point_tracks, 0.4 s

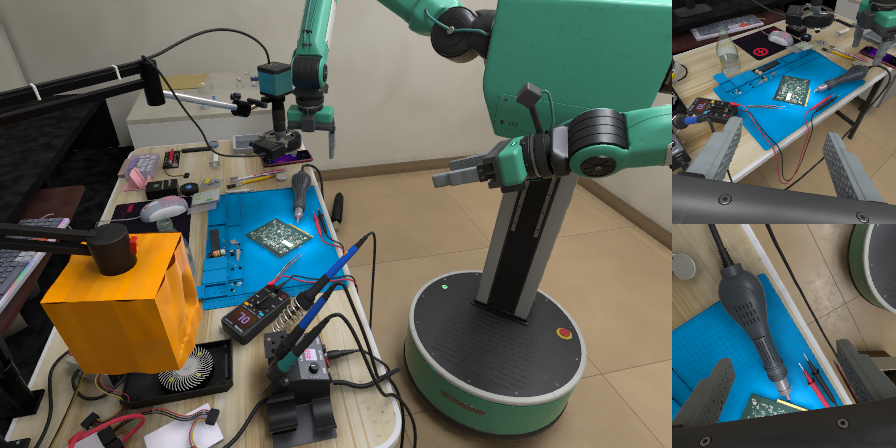R -62 -191 1111, 1 80 61, 99 8 -13, 90. L 187 -84 690, -79 11 61, 53 -38 76, 72. Camera 626, 0 -82 -57
0: (309.4, 107.6, 1.038)
1: (291.5, 150.0, 1.118)
2: (332.2, 152.3, 1.104)
10: (526.0, 156.5, 0.617)
11: (457.1, 164.3, 0.725)
12: (438.9, 180.1, 0.655)

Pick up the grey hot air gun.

0: (298.1, 114.3, 1.080)
1: (280.8, 155.5, 1.155)
2: (320.7, 155.7, 1.153)
10: (526.1, 183.6, 0.688)
11: (451.1, 164.0, 0.747)
12: (449.9, 209.3, 0.707)
